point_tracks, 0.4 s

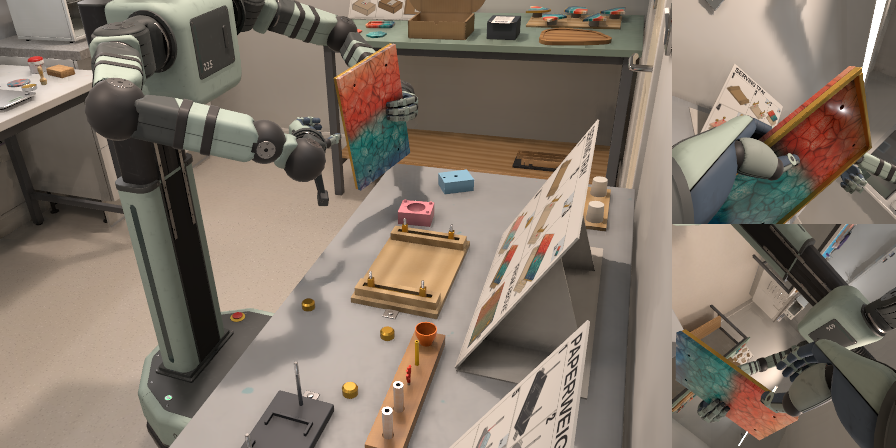R -18 -169 1222, 62 -30 72, -78 -26 56, 34, tips 13 16 104, 17 63 106, 3 62 105, -10 63 102. L 107 -248 1358, -67 29 -68, -74 -23 63, 2, tips 14 -34 104, 18 -49 105, 4 -49 105, -10 -48 102. Base. Camera 700, -7 -87 -49
0: (282.2, 147.3, 1.135)
1: (336.4, 136.5, 1.206)
2: (314.5, 131.2, 1.237)
3: (0.013, 0.016, 0.104)
4: (0.017, 0.063, 0.106)
5: (0.003, 0.062, 0.105)
6: (-0.010, 0.063, 0.102)
10: (418.8, 96.9, 1.439)
11: (381.5, 105.0, 1.365)
12: (389.7, 106.2, 1.351)
13: (0.014, -0.034, 0.104)
14: (0.018, -0.049, 0.105)
15: (0.004, -0.049, 0.105)
16: (-0.010, -0.048, 0.102)
base: (0.000, 0.000, 0.000)

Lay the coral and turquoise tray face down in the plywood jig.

0: (288.6, 161.6, 1.179)
1: (342.5, 142.9, 1.238)
2: (321.8, 137.3, 1.271)
5: (0.003, 0.063, 0.105)
10: (419.3, 97.1, 1.439)
11: (382.4, 104.9, 1.363)
12: (389.9, 106.0, 1.351)
13: (0.018, -0.064, 0.086)
14: (0.016, -0.029, 0.095)
15: (0.004, -0.041, 0.102)
16: (-0.010, -0.046, 0.100)
